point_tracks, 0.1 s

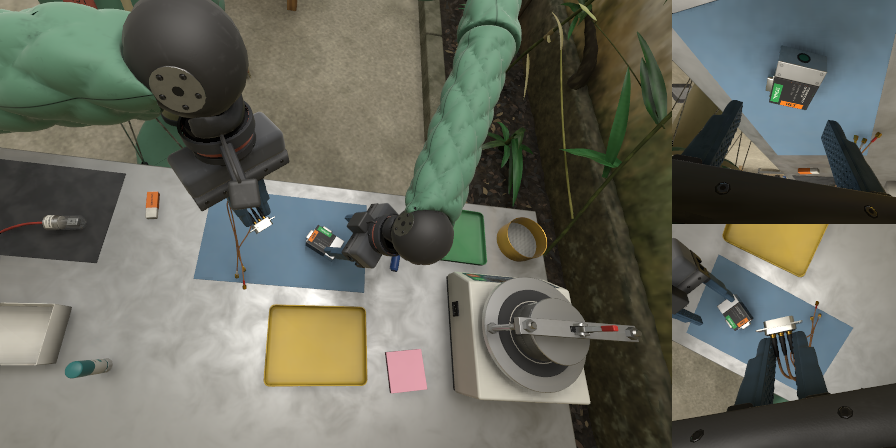R -109 -17 426, 2 54 84, -79 53 -31, 17. L 11 22 644, -55 3 83, -51 78 -37, 72. Camera 693, 14 -34 -93
0: (224.2, 142.2, 0.324)
1: (264.6, 202.8, 0.432)
2: (240.4, 217.2, 0.420)
10: (380.7, 234.1, 0.544)
11: (328.8, 252.7, 0.627)
12: (352.0, 216.5, 0.661)

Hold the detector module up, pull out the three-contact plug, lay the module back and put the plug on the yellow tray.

0: (246.5, 189.3, 0.345)
1: (275.1, 239.4, 0.449)
2: (263.0, 247.5, 0.443)
10: (393.5, 227.5, 0.521)
11: (337.8, 247.6, 0.604)
12: (361.4, 210.4, 0.638)
